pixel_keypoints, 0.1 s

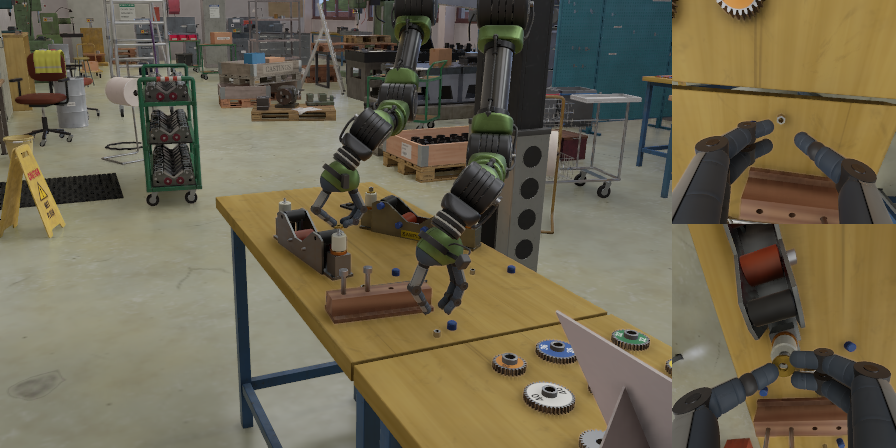R 7 6 1540, -2 95 30, 95 -7 30, 10, tips 0 -14 129, 12 14 131, -12 13 131. L 190 153 1262, -1 95 31, -94 10 -34, 22, tips 0 20 145, 12 -19 147, -12 -19 146. Base. Camera 595, 0 -95 -30

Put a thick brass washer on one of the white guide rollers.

R503427500498503501506502499t500508495i500493496m500494497 L602533500590624501607619500t500500500i500501500m500500500 B500500500
